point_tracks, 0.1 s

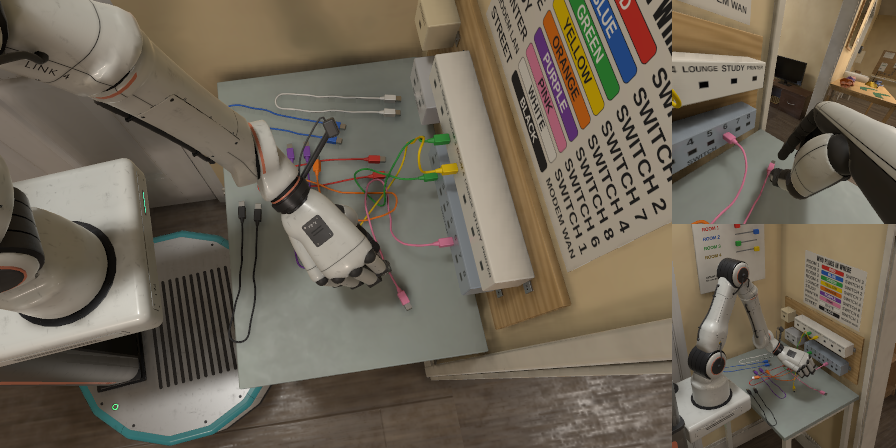R 73 57 817, 49 28 83, 42 75 -51, 7, tips 21 46 177, 22 86 178, 9 62 106, -14 57 94, -30 55 84. Camera 920, -1 -32 -95
0: (344.1, 237.9, 0.717)
1: (372.8, 249.2, 0.823)
2: (379.8, 261.1, 0.810)
3: (0.021, 0.046, 0.177)
4: (0.022, 0.086, 0.178)
5: (0.009, 0.062, 0.106)
6: (-0.014, 0.057, 0.094)
7: (-0.030, 0.055, 0.084)

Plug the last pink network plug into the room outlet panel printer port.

0: (356.9, 238.9, 0.730)
1: (375.2, 258.5, 0.838)
2: (385.3, 267.5, 0.823)
3: (0.022, 0.046, 0.177)
4: (0.022, 0.087, 0.178)
5: (0.008, 0.062, 0.107)
6: (-0.015, 0.057, 0.094)
7: (-0.030, 0.055, 0.085)
